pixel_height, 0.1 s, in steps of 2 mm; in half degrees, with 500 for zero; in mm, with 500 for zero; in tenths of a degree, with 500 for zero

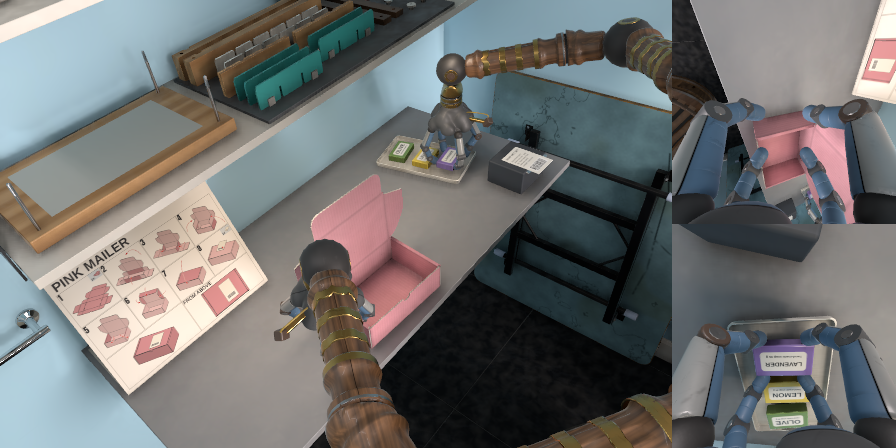R 217 1000 1349, 0 100 0, -98 0 -21, 73, tips 0 -47 178, 47 -2 178, -2 46 178, -48 2 178. L -129 884 691, -11 93 36, -99 -13 3, 79, tips 0 50 179, 50 0 179, 0 -49 179, -49 0 179. Base. Camera 1940, -9 67 74, 99 13 0

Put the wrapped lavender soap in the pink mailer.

R449152474500500500485t500510496i485505495m506485496r516492495 L328316528500500500501t500500500i500500500m500500500r500500500 B500500500
